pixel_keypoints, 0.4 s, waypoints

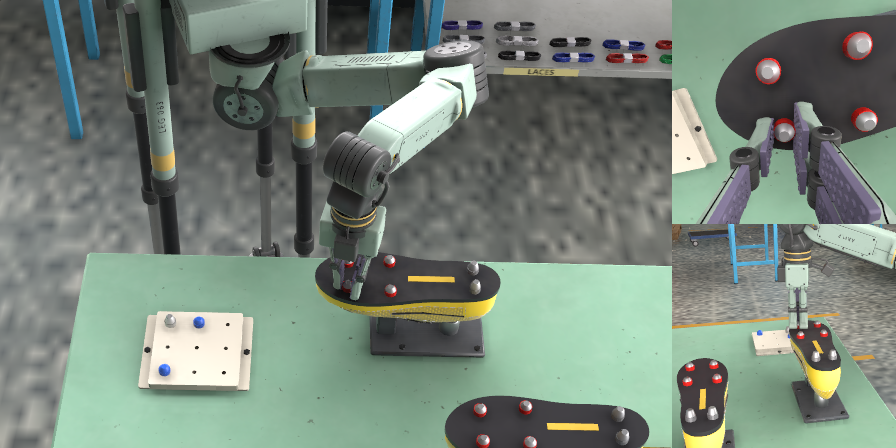R 18 82 1654, -4 65 76, 97 21 -13, 15. Base. Camera 1460, 4 -65 -76

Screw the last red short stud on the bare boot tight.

R515503499495584496528579503 B500500500
